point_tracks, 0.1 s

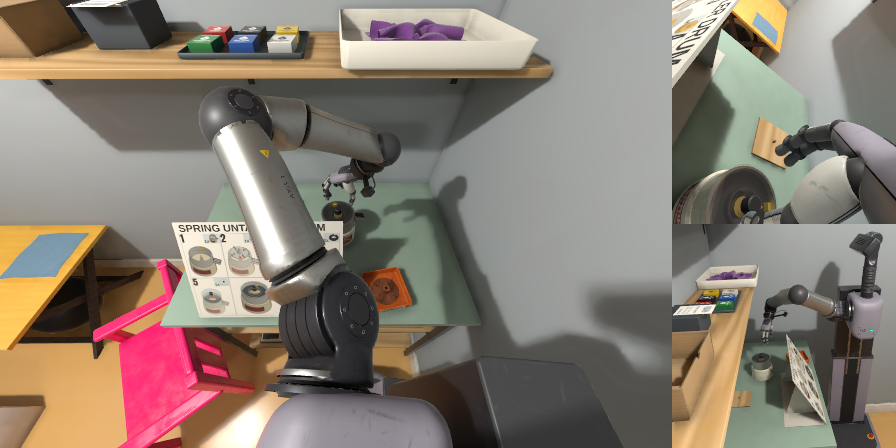R 10 -71 632, 0 62 78, -91 -32 26, 55, tips 12 6 104, 20 73 105, 6 73 105, -8 34 55. Base. Head -86 52. Camera 694, 0 -62 -78
0: (339.1, 162.2, 0.538)
1: (350.9, 201.6, 0.623)
2: (326.6, 193.9, 0.642)
3: (0.012, 0.006, 0.104)
4: (0.020, 0.073, 0.105)
5: (0.006, 0.073, 0.105)
6: (-0.008, 0.034, 0.055)
base: (0.000, 0.000, 0.000)
head: (-1.497, 0.900)

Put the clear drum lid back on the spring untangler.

done
